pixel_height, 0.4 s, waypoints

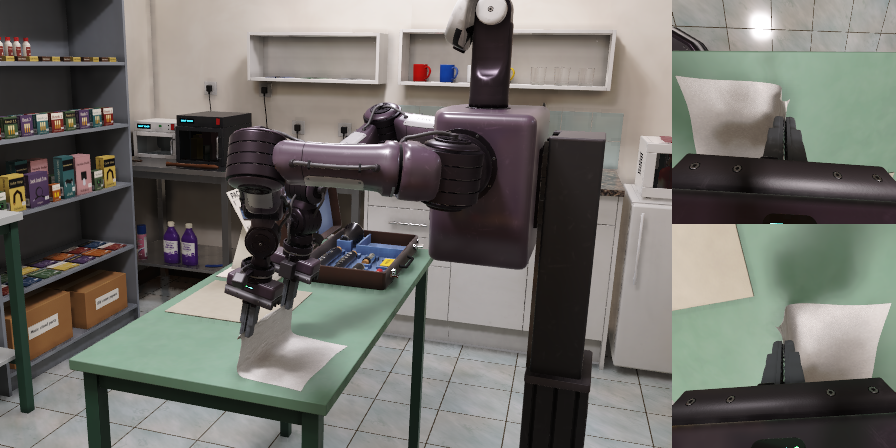R -105 555 1527, -18 98 8, 90 19 -39, 2. L -177 555 1358, -18 98 8, -90 -19 38, 2. Base. Camera 650, 0 23 97, 100 -2 0

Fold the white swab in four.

R311319065511499523498 L273348065510501524501 B500501500
